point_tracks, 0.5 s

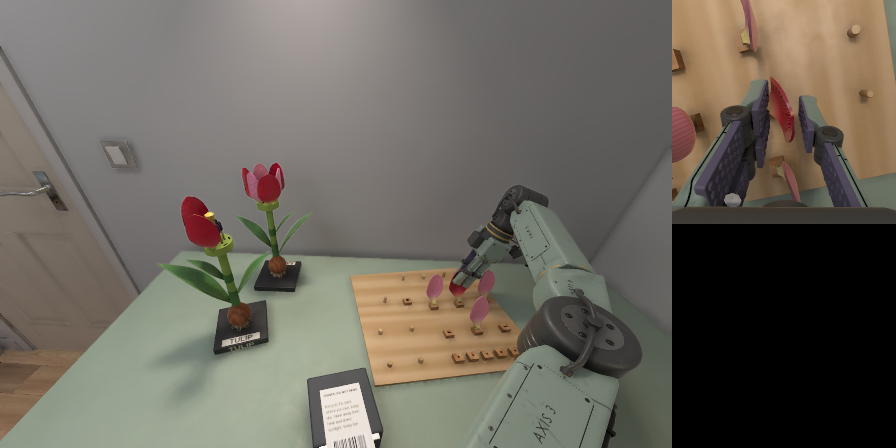R 355 147 711, -34 80 49, 13 -47 87, 24. Base. Head 14 31. Camera 591, 0 -85 -52
0: (488.0, 242.8, 0.652)
1: (463.2, 280.4, 0.692)
2: (458.5, 270.2, 0.730)
base: (0.000, 0.000, 0.000)
head: (0.244, 0.549)

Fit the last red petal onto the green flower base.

0: (487.5, 243.3, 0.652)
1: (462.0, 278.9, 0.700)
2: (459.2, 272.6, 0.723)
head: (0.242, 0.549)
